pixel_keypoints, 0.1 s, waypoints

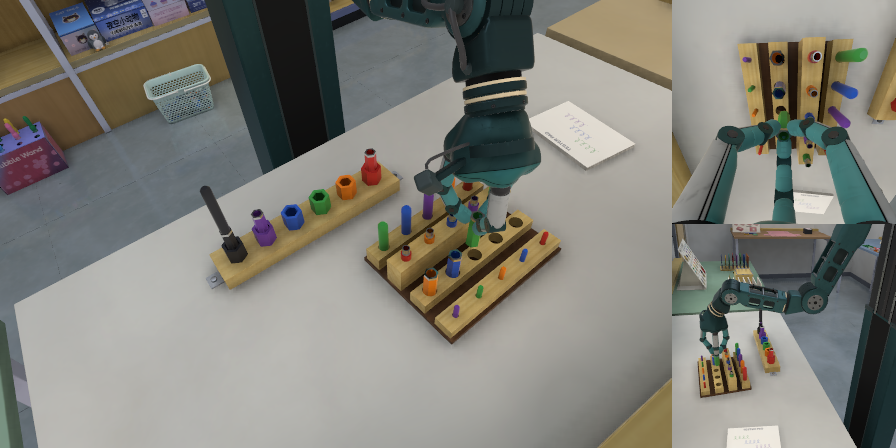R 177 -10 553, 11 64 76, -9 -76 64, 11, tips 0 -14 152, 11 7 152, -12 7 152. Camera 546, -11 -63 -77

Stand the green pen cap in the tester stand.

R623321467614454478613436466t500511495i487493492m513493492
